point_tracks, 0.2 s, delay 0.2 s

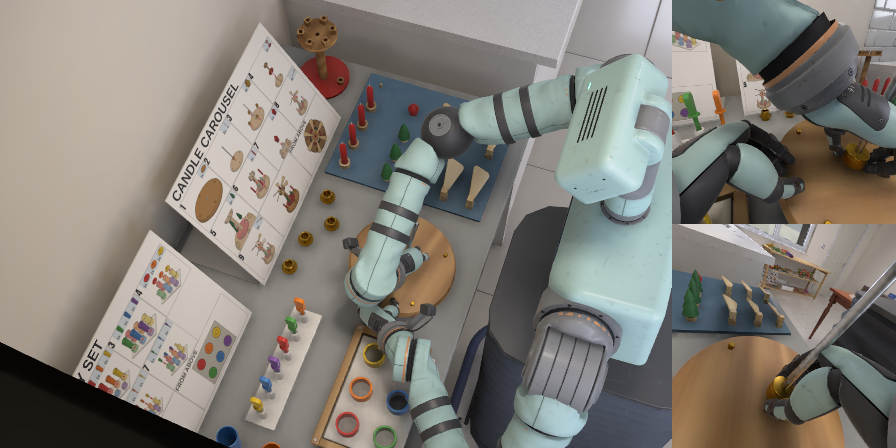R 124 73 1762, -11 13 99, 92 -36 15, 23, tips 13 27 105, 18 63 106, 4 62 105. L 92 143 1729, 29 -28 92, 93 29 -21, 14, tips 13 -25 105, 18 -54 105, 3 -50 104. Base. Camera 2453, -8 -46 -89
0: (411.4, 255.4, 1.643)
1: (389.4, 265.2, 1.759)
2: (409.7, 257.0, 1.765)
3: (0.013, 0.027, 0.105)
4: (0.018, 0.063, 0.106)
5: (0.004, 0.062, 0.105)
10: (367.2, 322.3, 1.619)
11: (392.3, 301.2, 1.725)
12: (375.2, 295.6, 1.732)
13: (0.013, -0.025, 0.105)
14: (0.018, -0.054, 0.105)
15: (0.003, -0.050, 0.104)
base: (0.000, 0.000, 0.000)

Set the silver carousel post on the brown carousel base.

0: (407.5, 255.3, 1.643)
1: (384.2, 264.5, 1.760)
2: (414.2, 256.2, 1.765)
3: (0.013, 0.013, 0.104)
4: (0.018, 0.065, 0.105)
5: (0.004, 0.066, 0.106)
10: (366.7, 323.1, 1.622)
11: (393.7, 302.9, 1.728)
12: (372.6, 296.1, 1.737)
14: (0.018, -0.053, 0.106)
15: (0.001, -0.066, 0.109)
